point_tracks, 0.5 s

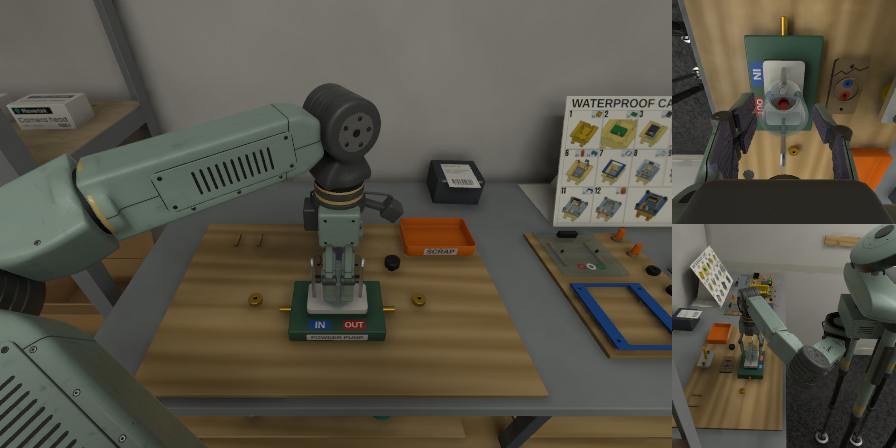R 3 78 508, -1 78 63, 0 -63 78, 66. Base. Head 0 39. Camera 1357, 0 -78 -63
0: (337.8, 211.6, 0.432)
1: (337.2, 293.6, 0.474)
2: (336.9, 253.0, 0.541)
base: (0.000, 0.000, 0.000)
head: (-0.001, 0.681)

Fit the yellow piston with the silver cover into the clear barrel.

0: (338.5, 171.5, 0.439)
1: (337.7, 246.4, 0.497)
2: (337.5, 228.1, 0.532)
